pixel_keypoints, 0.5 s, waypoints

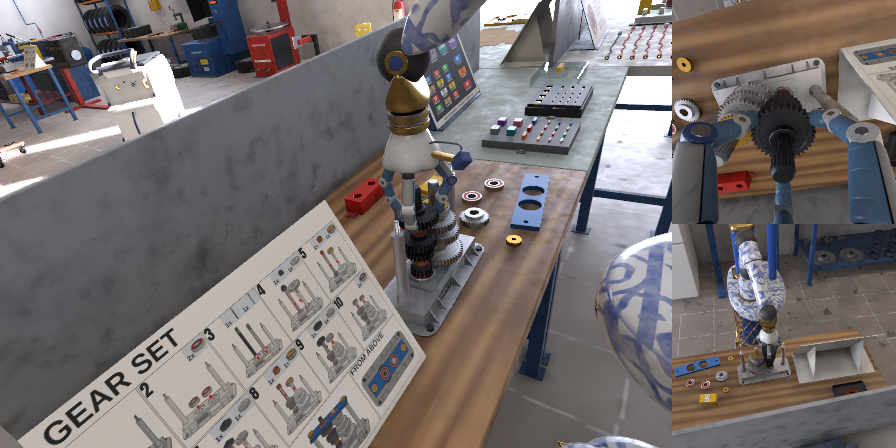R 134 -20 686, 17 82 54, -96 26 -10, 62, tips 0 -40 146, 34 19 146, -33 19 146. Base. Camera 555, -17 -83 -54

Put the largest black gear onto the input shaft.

R574393509601479509554499508t500499500i501500500m499500500
